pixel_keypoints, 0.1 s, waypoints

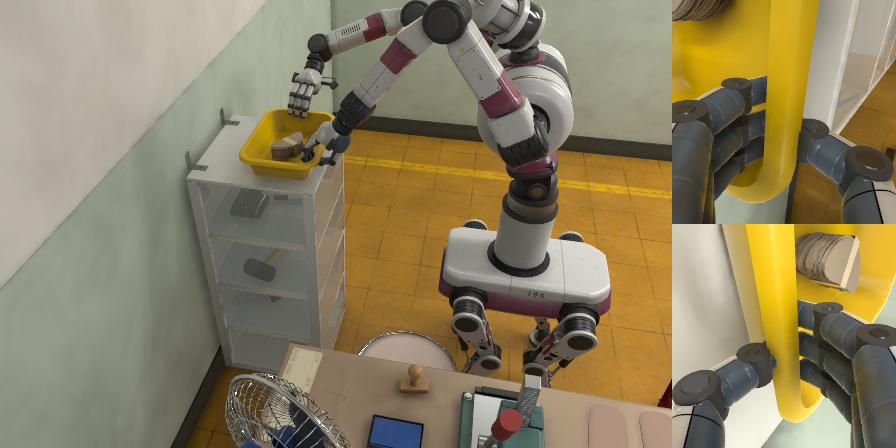R -117 -349 1902, -29 94 -19, -15 -24 -96, 0, tips 0 -5 143, 23 9 146, 0 12 146, -23 14 146. L -59 -179 1707, -50 53 69, 83 53 19, 0, tips 0 4 142, 23 -11 146, 0 -12 144, -23 -15 145. Camera 1882, -2 -78 -63

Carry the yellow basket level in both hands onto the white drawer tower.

R473285501463337500462333500t500523486i500482490m500484493r500485493 L499367501481409500475403501t500480488i500519491m500512495r500512495
